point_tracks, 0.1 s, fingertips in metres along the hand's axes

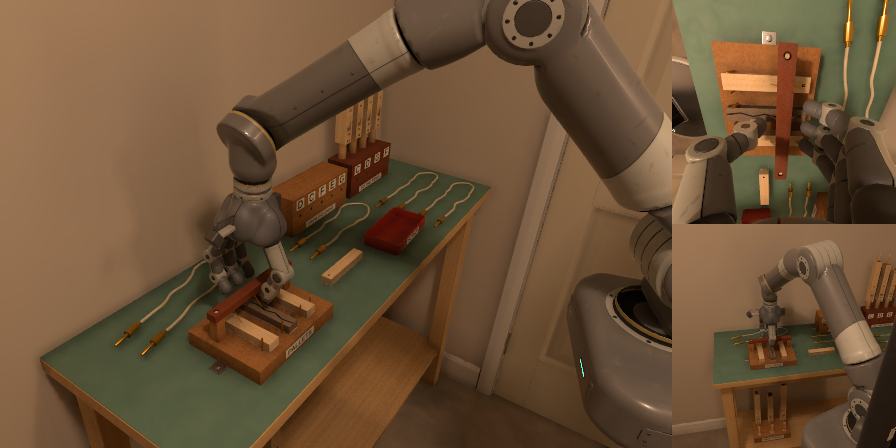R -146 102 878, -9 85 52, -83 -35 43, 45, tips 0 -35 176, 30 33 178, 0 33 178, -30 33 178. Camera 626, 5 -87 -50
0: (251.5, 222.6, 0.816)
1: (265.6, 288.9, 0.864)
2: (236.9, 273.9, 0.892)
3 thumb: (0.000, -0.035, 0.176)
4 index: (0.030, 0.033, 0.178)
5 middle: (0.000, 0.033, 0.178)
6 ring: (-0.030, 0.033, 0.178)

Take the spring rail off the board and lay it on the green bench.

0: (252.2, 226.9, 0.820)
1: (266.2, 292.6, 0.868)
2: (237.4, 277.4, 0.896)
3 thumb: (0.000, -0.036, 0.176)
4 index: (0.030, 0.034, 0.178)
5 middle: (0.000, 0.034, 0.178)
6 ring: (-0.030, 0.034, 0.178)
